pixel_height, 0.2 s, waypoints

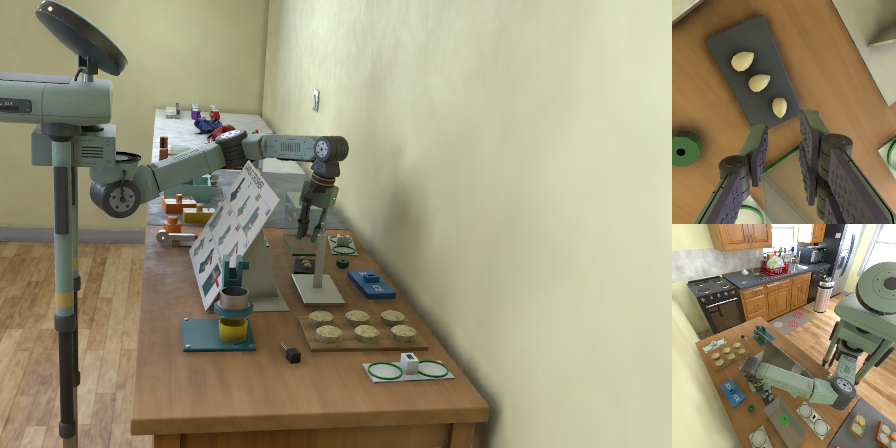R -21 581 1923, -16 98 10, -91 -19 37, 25. Base. Camera 669, 2 27 96, 100 -9 0

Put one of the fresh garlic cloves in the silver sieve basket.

R305249043499507501500 B500500500
